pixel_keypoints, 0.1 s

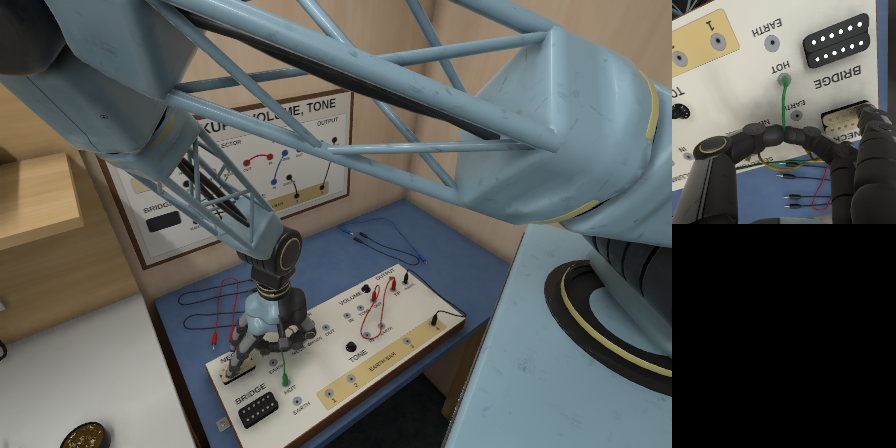R -116 262 748, -2 82 58, -97 11 -20, 0, tips 0 -11 158, 30 102 174, 0 7 160, -30 95 176. Base. Camera 724, 2 -81 -59

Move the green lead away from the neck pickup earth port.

R444618507454674508442677506t500517487i500498501m500472479r500500500
